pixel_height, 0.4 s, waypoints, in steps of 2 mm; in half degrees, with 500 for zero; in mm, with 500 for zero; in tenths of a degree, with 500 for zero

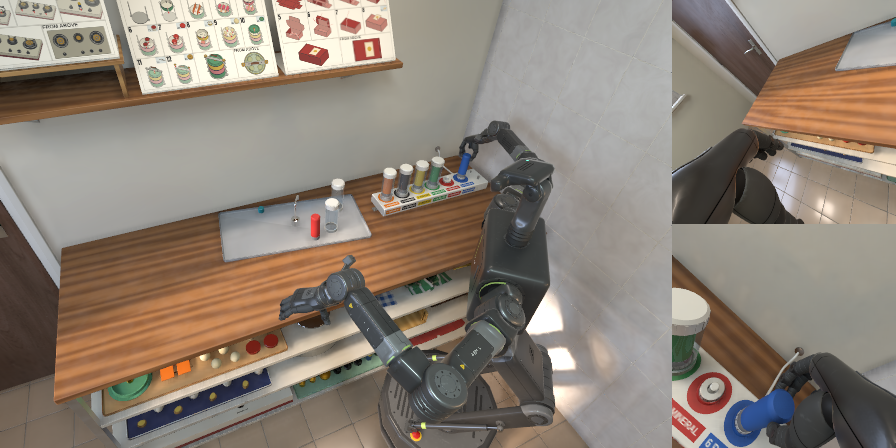R 679 1069 1680, -1 100 0, -54 0 84, 33, tips 14 21 124, 24 70 125, 6 68 125, -10 42 56, -22 42 51. L -39 954 664, 0 100 0, 95 0 -31, 96, tips 15 12 123, 21 -106 124, 4 -106 125, -13 -107 122, -28 -104 102. Base. Camera 2064, 3 68 74, 100 -4 0

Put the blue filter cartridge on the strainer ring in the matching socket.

R466155500500494500509t500495500i500507500m500508500r500500501l501499500 L306314555500500500500 B500500500
